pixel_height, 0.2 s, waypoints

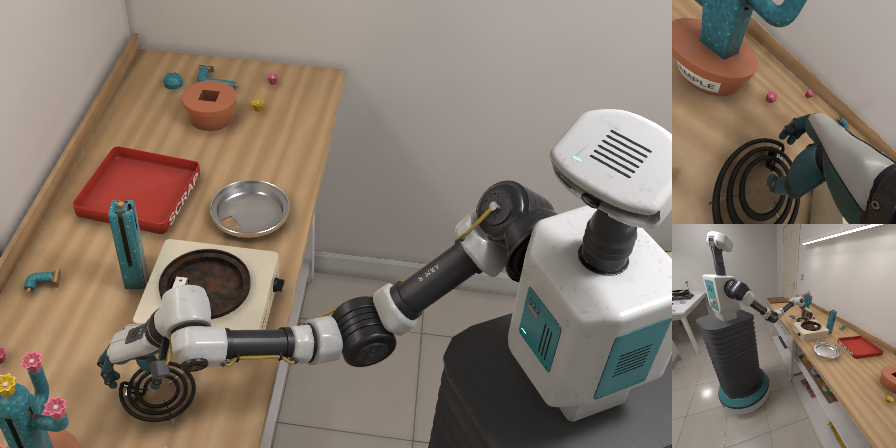R -324 1234 863, -2 100 0, -99 -2 11, 58, tips 15 12 124, 24 85 126, 5 85 125, -10 42 58, -22 41 53. Base. Camera 1282, 2 70 72, 100 -3 0

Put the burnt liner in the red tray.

R133375060500500500503t500498500i500499500m501499500r500499505l501499504 B500500500
